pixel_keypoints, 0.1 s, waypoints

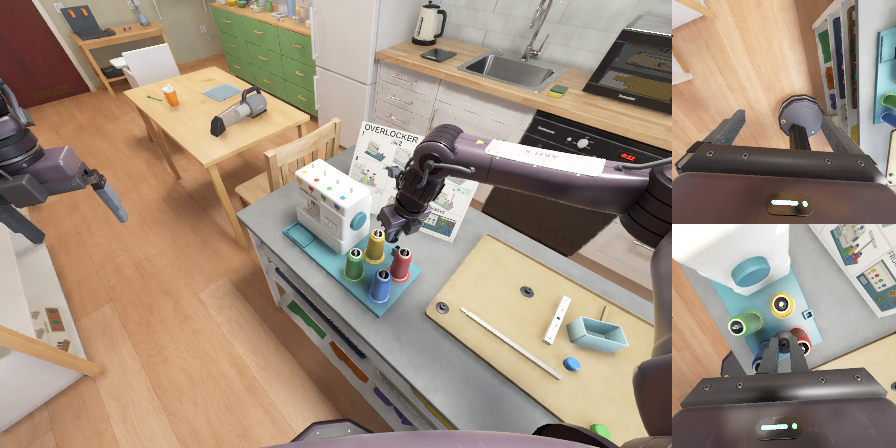R 146 26 693, -9 50 86, 91 -30 27, 15. L -421 0 443, 0 69 72, 92 -28 26, 110. Base. Head -6 48. Camera 729, 0 -66 -75

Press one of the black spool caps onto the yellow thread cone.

R563463523547504524553500517 L182405498289483498196516498 B500500500
